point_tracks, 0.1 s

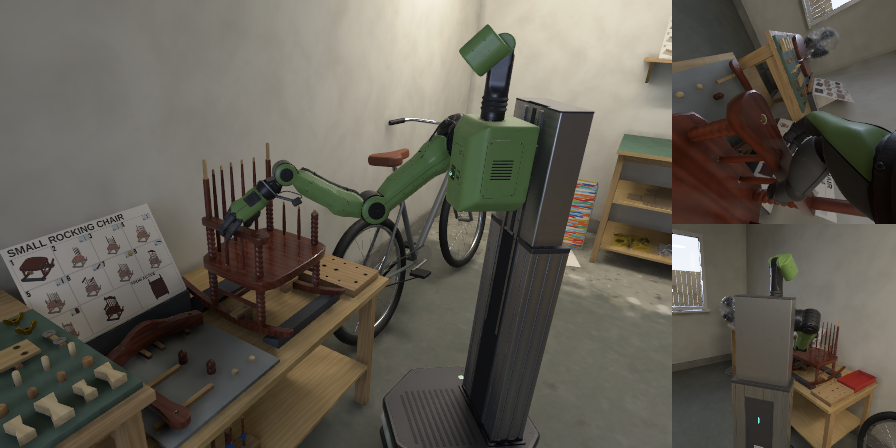R -289 21 1325, -49 63 60, -56 29 -78, 54, tips 15 13 124, 23 81 125, 6 81 125, -10 40 66. Base. Camera 838, 3 -92 -39
0: (250.9, 202.9, 1.254)
1: (244.0, 226.5, 1.354)
2: (225.4, 234.3, 1.297)
3: (0.015, 0.013, 0.124)
4: (0.023, 0.081, 0.125)
5: (0.006, 0.081, 0.125)
6: (-0.010, 0.040, 0.066)
base: (0.000, 0.000, 0.000)

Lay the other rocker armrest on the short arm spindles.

0: (252.6, 199.0, 1.247)
1: (245.5, 223.5, 1.346)
2: (227.0, 231.2, 1.288)
3: (0.015, 0.012, 0.124)
5: (0.006, 0.080, 0.125)
6: (-0.010, 0.041, 0.066)
